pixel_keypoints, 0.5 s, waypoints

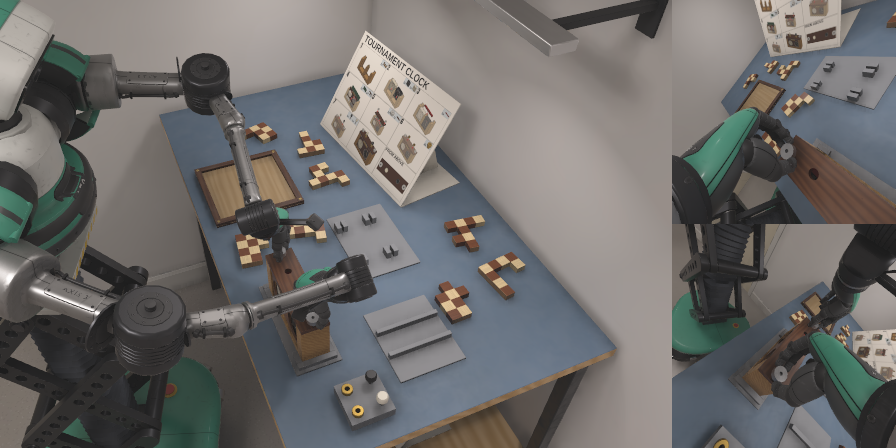R -44 176 1195, 0 71 70, -63 -55 56, 22, tips 15 26 124, 24 62 125, 6 62 125, -10 40 66, -21 39 60. L -118 53 1319, 0 71 71, -6 70 -71, 21, tips 15 -26 125, 24 -60 126, 7 -63 125, -10 -40 66, -21 -39 59. Base. Camera 1096, 0 -71 -70

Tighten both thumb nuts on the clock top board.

R476576500478643503476630497t501512497i499495498m500492498r500500497l501500496 L440475500441541506447531494t501482495i498507496m499511497r500500495l501499496 B500500500
